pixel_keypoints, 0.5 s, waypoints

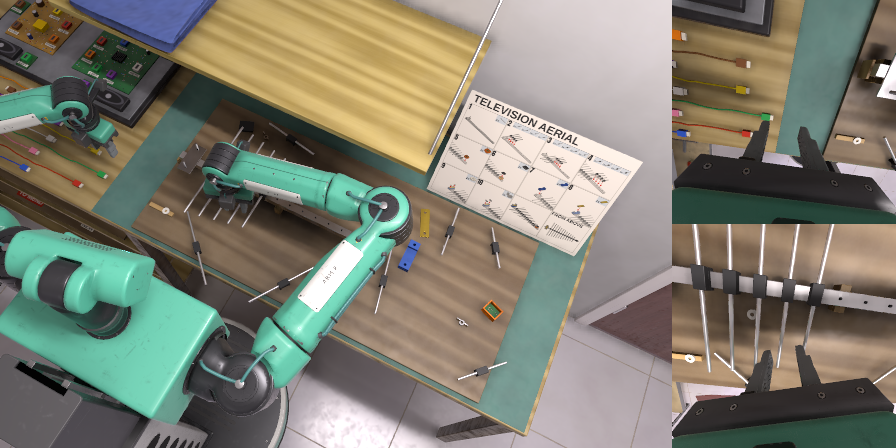R -247 -43 1370, -4 40 91, 99 15 -3, 32. L -576 -189 1386, -3 39 92, 89 42 -15, 40. Base. Camera 1343, 4 -40 -92

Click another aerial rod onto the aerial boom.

R347492480347527478368518486 L251346500
